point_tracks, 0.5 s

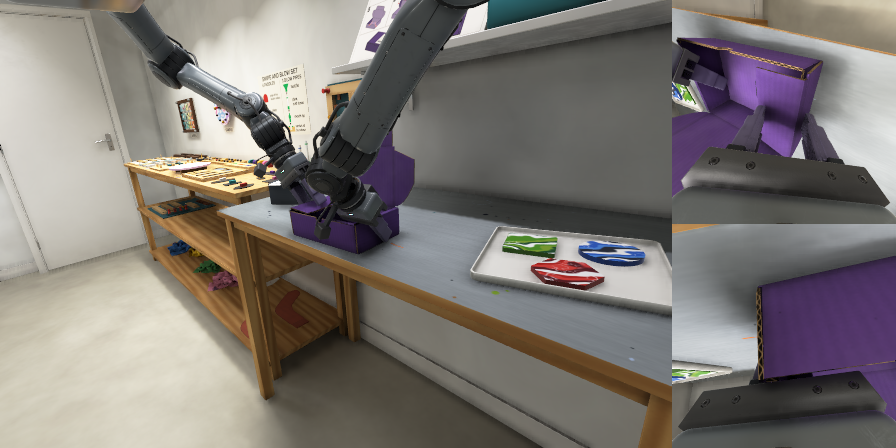R 98 19 753, 54 55 64, -68 -17 71, 14. L -54 -52 870, 55 83 6, -49 27 83, 52. Base. Camera 1083, -9 -95 -31
0: (352.1, 199.0, 0.676)
1: (386.0, 233.2, 0.741)
2: (374.0, 230.4, 0.765)
10: (286.9, 162.2, 0.864)
11: (307.4, 206.8, 0.900)
12: (319.9, 197.7, 0.840)
base: (0.000, 0.000, 0.000)

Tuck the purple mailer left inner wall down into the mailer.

0: (352.3, 202.8, 0.677)
1: (386.3, 235.5, 0.743)
2: (375.2, 232.9, 0.765)
10: (291.2, 177.5, 0.814)
11: (311.0, 210.4, 0.904)
12: (325.1, 212.9, 0.862)
